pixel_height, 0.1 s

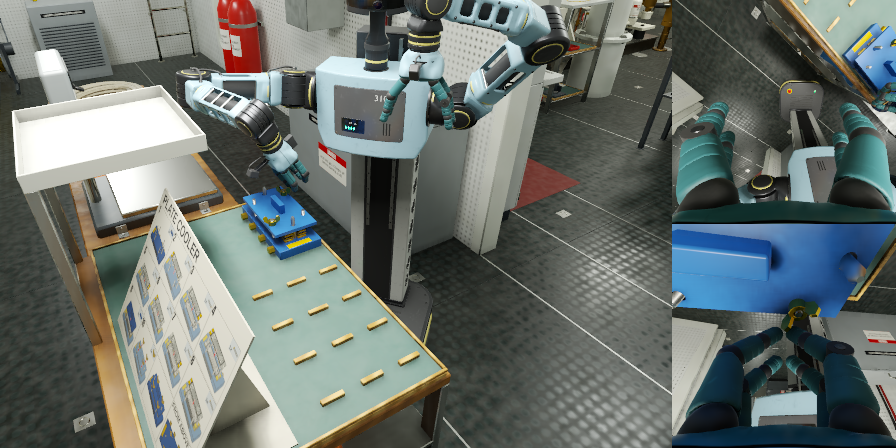R -110 601 1076, 36 89 28, -60 -1 80, 2, tips 18 -9 131, 19 10 131, -19 10 131, -19 -10 131. L 161 369 926, 0 100 0, -94 0 33, 112, tips 19 66 131, 19 -66 131, -19 -66 131, -19 66 131. Base. Camera 710, -1 56 83, 100 2 0

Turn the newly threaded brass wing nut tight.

R293186108500500500501t500499500i500500500m500500500r500500500 L417116341 B500500500
